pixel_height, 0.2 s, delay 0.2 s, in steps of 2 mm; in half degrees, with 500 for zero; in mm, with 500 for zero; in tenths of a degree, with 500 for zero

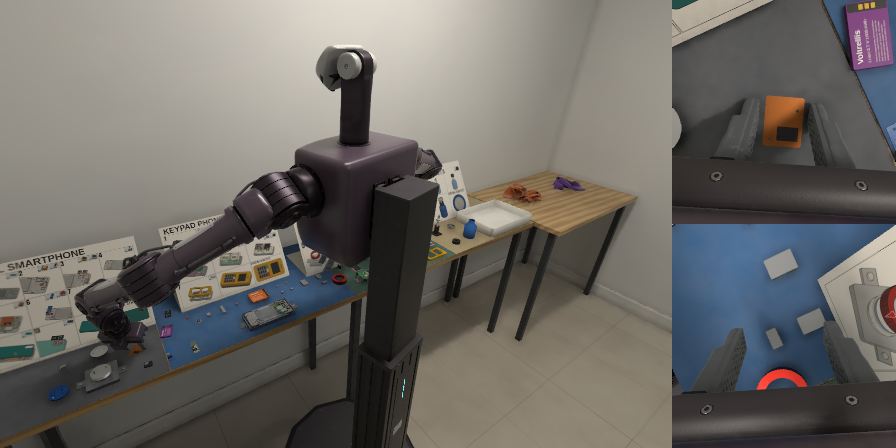R -28 792 1202, -41 91 -10, -23 0 97, 63. L -590 852 832, -2 91 40, 100 0 4, 39. Base. Camera 1667, 1 45 89, 100 -2 0

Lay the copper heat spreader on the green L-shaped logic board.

R323265438 L135345407500500500494
